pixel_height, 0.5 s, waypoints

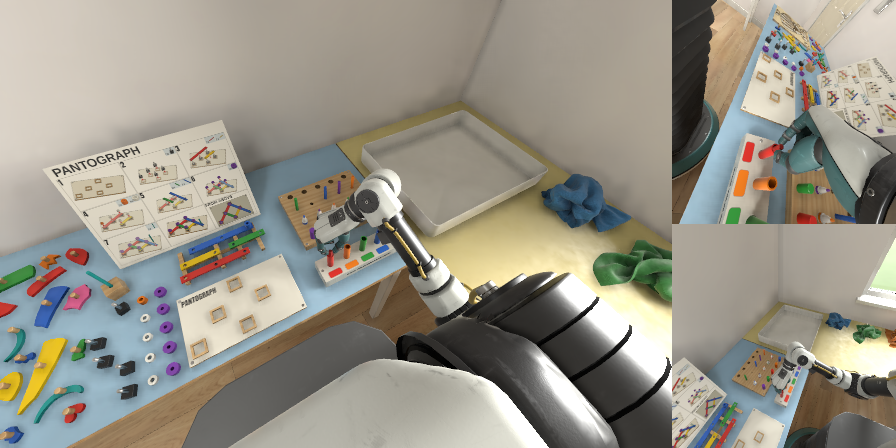R -7 592 331, -4 100 -2, -97 -4 -23, 1, tips 15 35 124, 16 59 126, 7 44 66, -10 42 59, -22 41 54. Base. Head -29 54. Camera 702, 1 82 57, 100 -1 0

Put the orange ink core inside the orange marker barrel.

R340208122500543498509t500495500i499505500m500500505r500498506l500500505 E500500
